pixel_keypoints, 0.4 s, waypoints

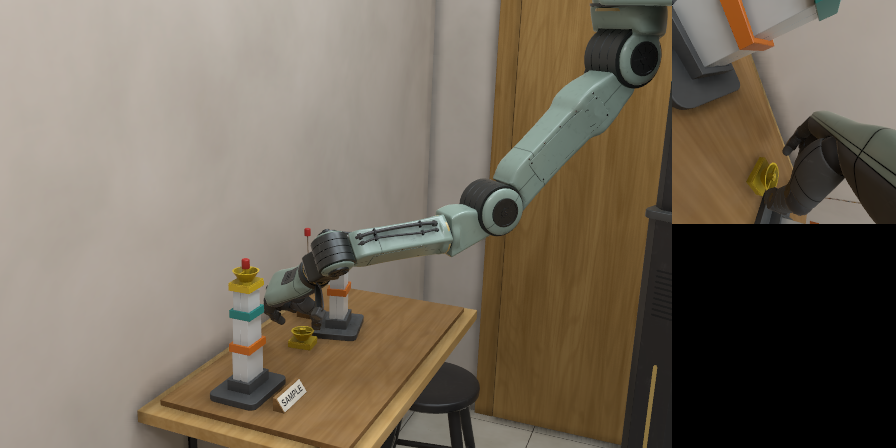R -81 204 1598, 20 63 75, -94 -9 33, 39, tips 20 16 149, 20 96 150, 8 53 89, -13 48 80. Camera 702, 1 -96 -27

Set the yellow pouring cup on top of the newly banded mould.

R448600506473651506450646505t500500500i500500500m500500500r500500500
